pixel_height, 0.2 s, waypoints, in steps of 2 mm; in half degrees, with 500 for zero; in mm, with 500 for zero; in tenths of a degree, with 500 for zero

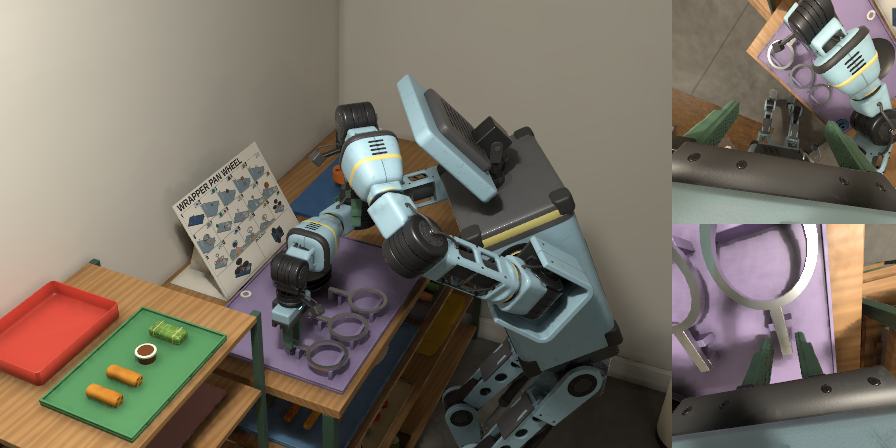R -103 1318 1540, 0 100 0, -45 0 -89, 29. L 41 927 1527, 0 100 0, -7 0 100, 110. Base. Camera 2193, 0 54 84, 100 0 0

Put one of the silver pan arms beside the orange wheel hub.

R292339436500500500500 L353206633 B500500500
